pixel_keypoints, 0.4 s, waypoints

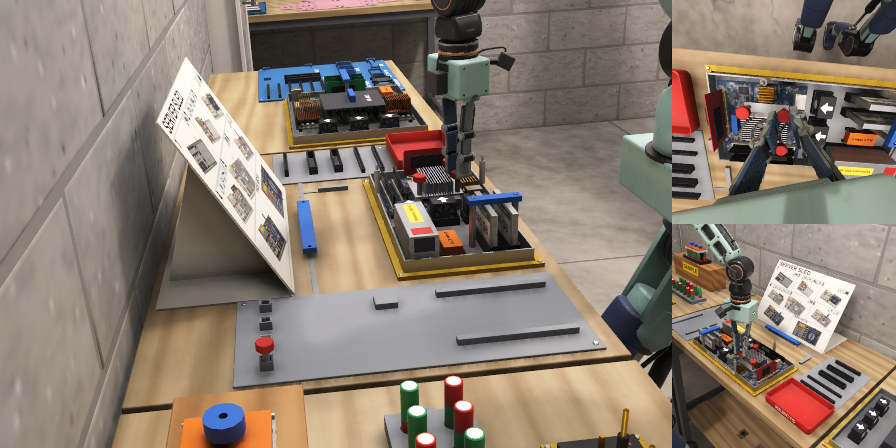R 207 -103 1302, 6 91 40, 43 34 -84, 20. Base. Camera 511, -6 -92 -40

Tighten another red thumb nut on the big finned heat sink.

R620305500612402505629415495 B500500500
